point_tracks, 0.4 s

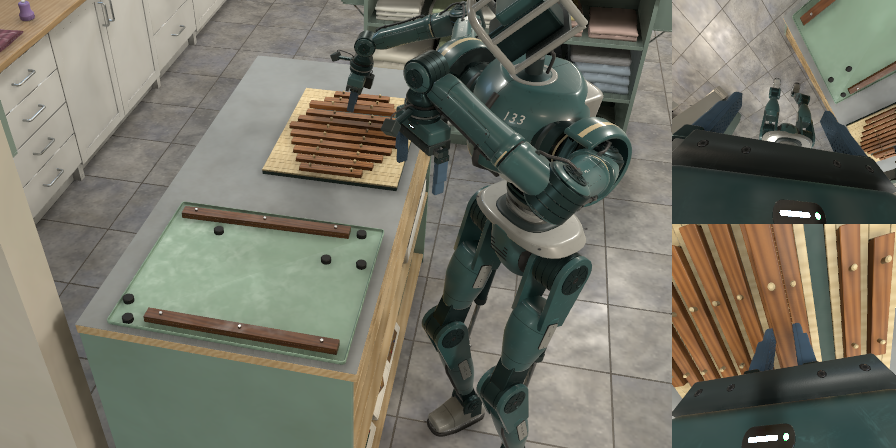R 49 -363 2375, -18 74 65, 24 -61 76, 25. L 157 -99 1468, 1 78 63, -49 -55 68, 110. Base. Camera 1297, -1 -78 -63
0: (359.1, 69.6, 2.297)
1: (349.4, 107.4, 2.357)
2: (352.7, 100.1, 2.392)
10: (422.3, 115.2, 1.392)
11: (399.8, 153.4, 1.512)
12: (438.6, 188.0, 1.424)
base: (0.000, 0.000, 0.000)

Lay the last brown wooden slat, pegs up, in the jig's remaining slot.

0: (362.4, 65.7, 2.359)
1: (353.8, 100.6, 2.430)
2: (355.2, 97.4, 2.445)
10: (422.2, 115.1, 1.392)
11: (399.8, 153.4, 1.512)
12: (438.5, 188.0, 1.424)
